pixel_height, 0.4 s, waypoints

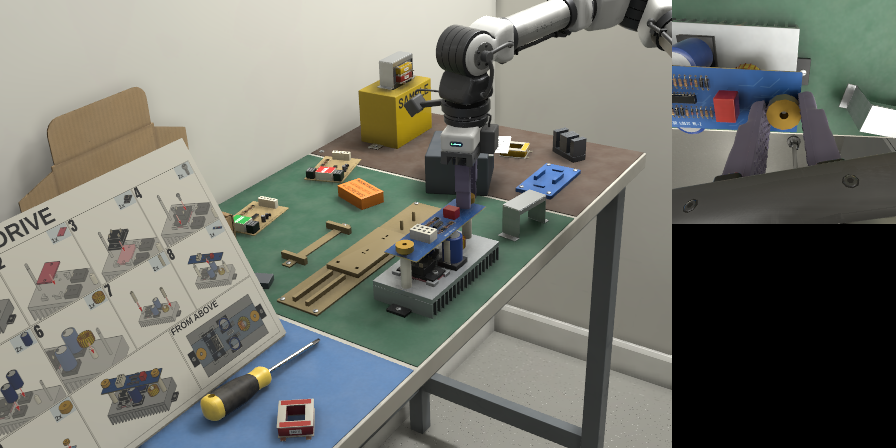R 154 595 1215, 0 100 0, 36 0 93, 25. Base. Camera 697, -3 46 89, 100 7 0

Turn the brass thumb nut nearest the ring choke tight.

R465194103500608500489 B500500500
